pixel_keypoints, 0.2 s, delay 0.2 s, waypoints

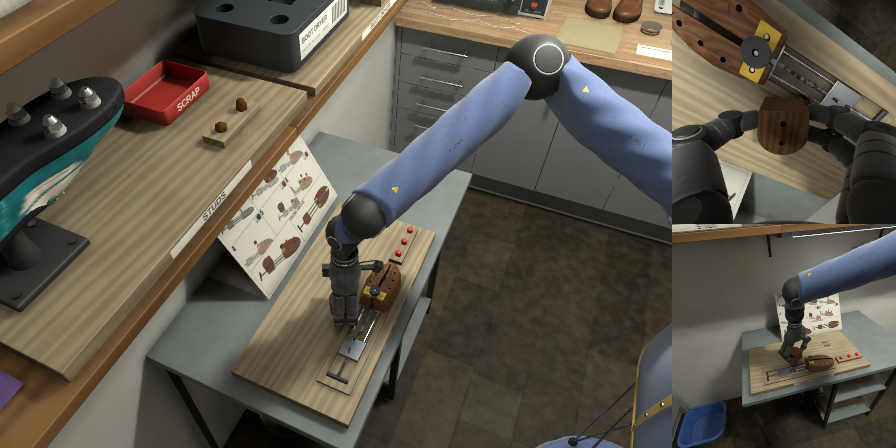R 22 192 1259, 2 66 75, 1 75 -66, 51, tips 0 -38 165, 15 34 164, -15 35 164. Base. Camera 1150, -3 -67 -74

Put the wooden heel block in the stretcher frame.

R513602464505633460520657473t500510497i500493498m500492498 B500500500
